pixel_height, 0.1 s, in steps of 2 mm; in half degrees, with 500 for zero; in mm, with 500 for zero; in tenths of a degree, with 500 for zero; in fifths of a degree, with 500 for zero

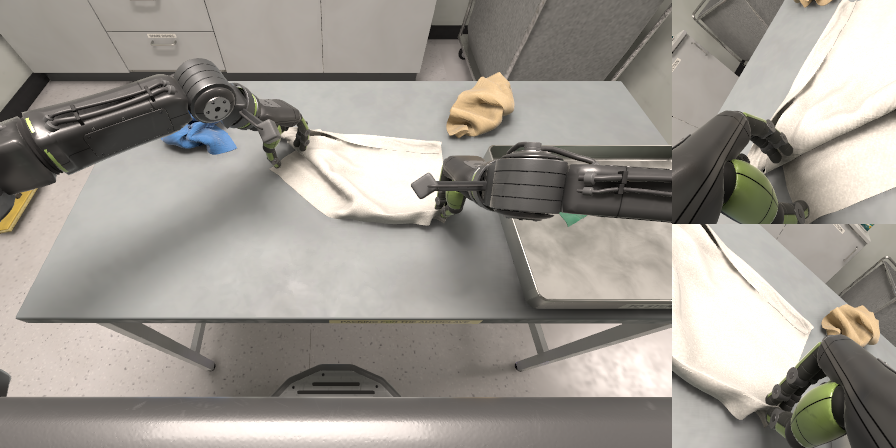R 189 465 329, 0 100 3, 0 -3 100, 0, tips 16 32 123, 23 44 124, 6 44 124, -10 43 56, -22 42 51. L -95 475 463, 2 100 2, -66 3 -75, 48, tips 15 -16 125, 24 -78 126, 7 -78 125, -10 -41 66, -21 -39 60. Base. Head 0 58. Camera 1326, 0 85 53, 100 0 0

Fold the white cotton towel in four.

Rt502525490i496490495m498490493r500500500l500500500 L288153424t500500500i500500499m500500500r500500500l500500500 B500500500
